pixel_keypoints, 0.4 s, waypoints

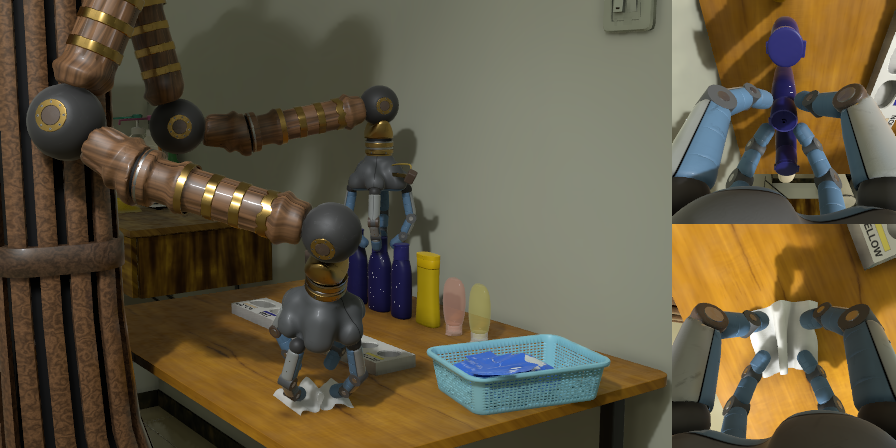R -31 231 1455, -9 78 62, 81 42 -41, 57, tips 0 -38 179, 39 0 179, 0 39 179, -40 0 179. L 91 33 2007, 1 99 16, -20 16 -97, 43, tips 0 31 179, 32 0 179, 0 -32 179, -32 0 179. Camera 495, -1 -99 -15

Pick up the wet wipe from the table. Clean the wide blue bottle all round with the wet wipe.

R484657501463725499495756502t500508500i492500500m500492500r508500500 L542440500540527504544521496t500492500i491500500m500509500r509500500
